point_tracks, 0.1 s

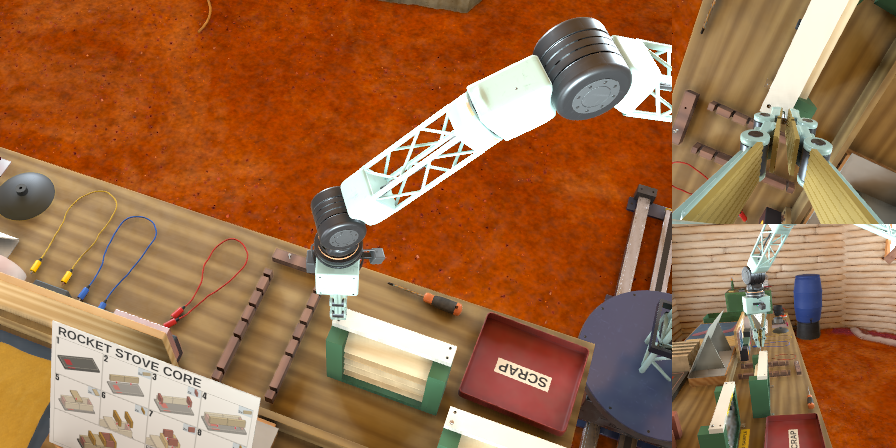R 6 177 1744, 0 55 83, -5 83 -55, 7. Base. Camera 1822, 0 -55 -84
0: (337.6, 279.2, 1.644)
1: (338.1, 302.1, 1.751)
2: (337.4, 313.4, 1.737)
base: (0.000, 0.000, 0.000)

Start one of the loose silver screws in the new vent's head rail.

0: (337.9, 279.4, 1.645)
1: (338.0, 303.6, 1.750)
2: (337.5, 312.1, 1.739)
